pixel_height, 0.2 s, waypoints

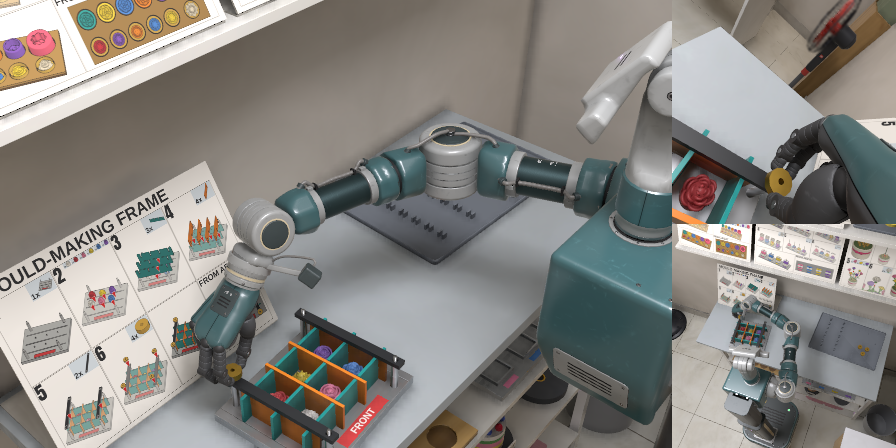R -157 940 871, 1 100 1, -62 1 -79, 18, tips 14 31 124, 24 64 125, 6 64 124, -10 40 60, -21 39 55. Base. Camera 1034, 0 61 79, 100 1 0

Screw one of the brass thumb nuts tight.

R232368094501574501486t505534485i497482493m500485493r500501497l500500498 B500500500
